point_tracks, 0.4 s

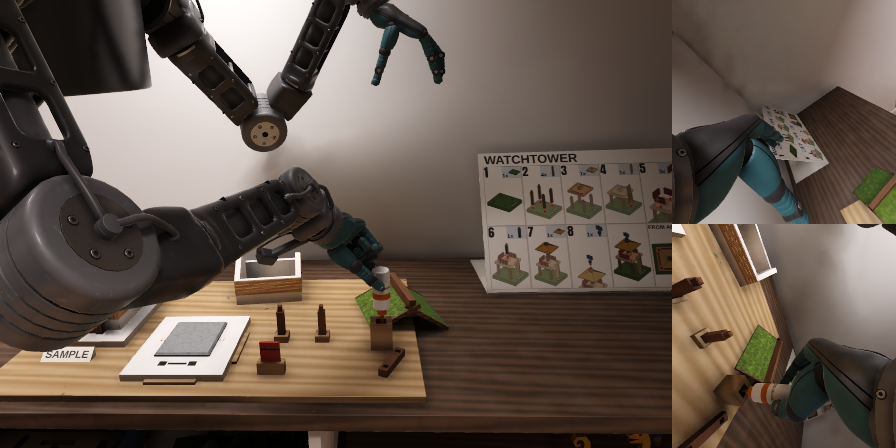R 66 87 825, 68 71 17, 8 -30 95, 12, tips 15 27 124, 15 64 125, 7 45 63, -10 43 56. L 135 -278 981, 4 96 29, -100 2 6, 96, tips 15 12 123, 21 -106 124, 4 -106 125, -13 -107 122. Base. Camera 456, -4 -96 -29
0: (325.1, 223.9, 0.805)
1: (376.3, 281.4, 0.810)
2: (376.3, 273.4, 0.840)
3: (0.015, 0.027, 0.124)
4: (0.015, 0.064, 0.125)
5: (0.007, 0.045, 0.063)
6: (-0.010, 0.043, 0.056)
10: (406.0, 9.2, 0.946)
11: (375.5, 78.4, 0.984)
12: (436.8, 75.8, 0.977)
13: (0.015, 0.012, 0.123)
14: (0.021, -0.106, 0.124)
15: (0.004, -0.106, 0.125)
16: (-0.013, -0.107, 0.122)
base: (0.000, 0.000, 0.000)

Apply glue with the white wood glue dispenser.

0: (325.6, 233.3, 0.810)
1: (376.5, 288.8, 0.820)
2: (376.5, 283.7, 0.839)
3: (0.016, 0.045, 0.119)
4: (0.018, 0.047, 0.120)
5: (0.006, 0.045, 0.063)
6: (-0.010, 0.043, 0.055)
